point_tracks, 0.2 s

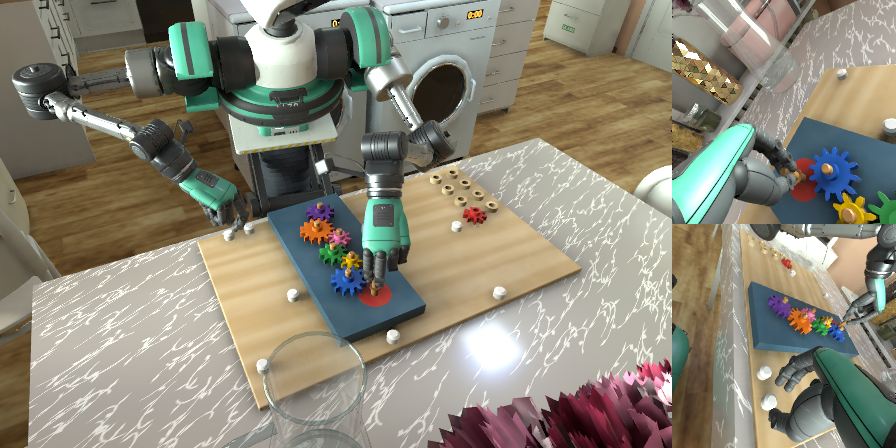R -231 -4 966, 0 76 65, 99 11 -13, 28, tips 15 25 124, 24 68 125, 6 69 125, -10 40 66, -22 39 59. L 69 88 810, 5 78 62, 7 -62 78, 1, tips 15 -39 124, 24 -53 125, 7 -58 125, -10 -43 56, -22 -42 51. Base. Camera 1447, 0 -76 -65
0: (215.4, 173.7, 0.888)
1: (214.2, 219.9, 0.969)
2: (236.1, 222.4, 0.963)
3: (0.015, 0.025, 0.124)
4: (0.024, 0.068, 0.125)
5: (0.006, 0.069, 0.125)
6: (-0.010, 0.040, 0.066)
7: (-0.022, 0.039, 0.059)
10: (374.3, 219.2, 0.735)
11: (374.2, 268.6, 0.818)
12: (374.1, 277.2, 0.801)
13: (0.015, -0.039, 0.124)
14: (0.024, -0.053, 0.125)
15: (0.007, -0.058, 0.125)
16: (-0.010, -0.043, 0.056)
17: (-0.022, -0.042, 0.051)
base: (0.000, 0.000, 0.000)

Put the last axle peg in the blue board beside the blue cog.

0: (215.4, 173.7, 0.888)
1: (214.2, 219.9, 0.969)
2: (236.2, 222.4, 0.963)
7: (-0.021, 0.040, 0.059)
10: (374.2, 221.1, 0.737)
11: (374.1, 270.5, 0.819)
12: (374.1, 278.5, 0.804)
13: (0.016, -0.050, 0.120)
14: (0.023, -0.049, 0.123)
15: (0.006, -0.050, 0.121)
17: (-0.021, -0.042, 0.050)
